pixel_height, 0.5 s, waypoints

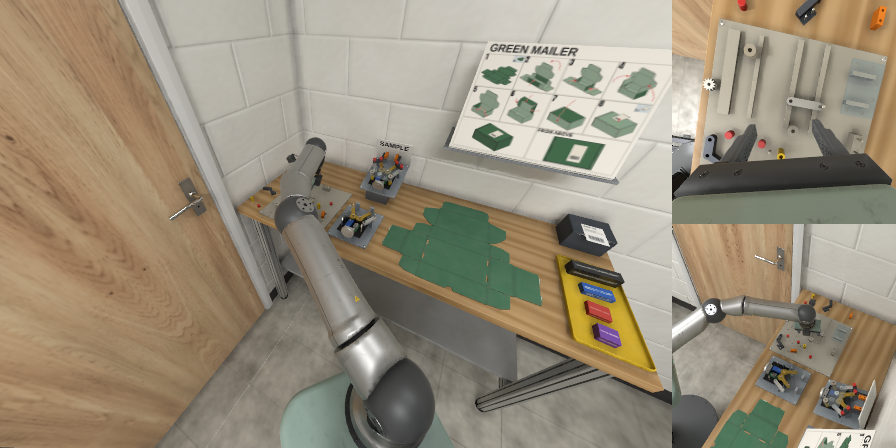R -123 567 770, -23 96 13, 23 -7 97, 79. Base. Head -21 44. Camera 627, 0 69 72, 100 0 0

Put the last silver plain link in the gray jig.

R303188055498530516500 B500500500 E501500
